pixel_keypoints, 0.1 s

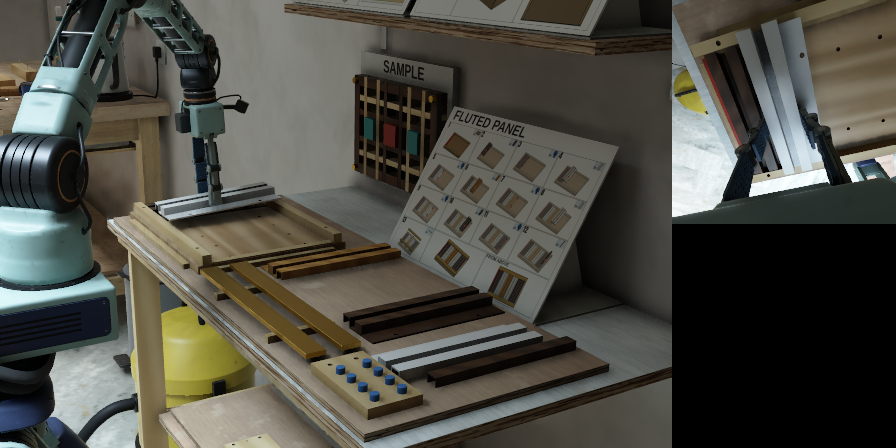R -258 -67 1872, 5 95 31, 49 25 -84, 53. Base. Camera 1418, 0 -96 -29

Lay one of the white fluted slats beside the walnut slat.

R367367501367449498377458504
